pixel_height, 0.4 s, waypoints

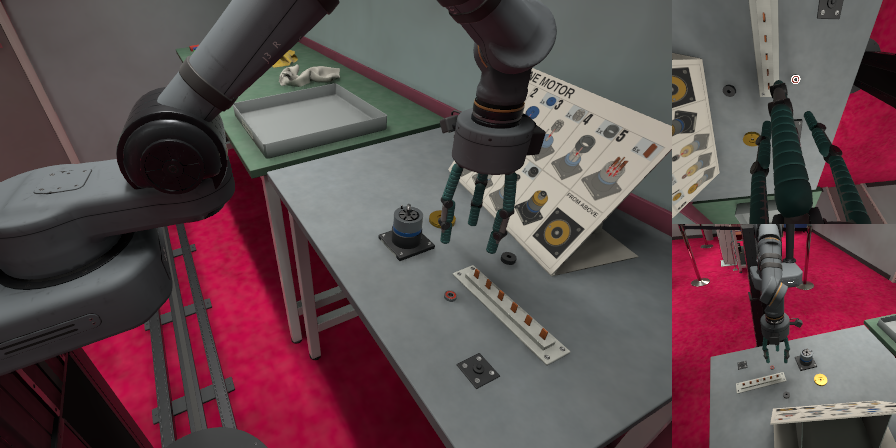R 205 413 512, -1 100 1, -38 0 -93, 69. Base. Camera 535, -3 60 80, 100 5 0

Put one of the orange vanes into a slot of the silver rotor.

R550311074499525499500 B500500500
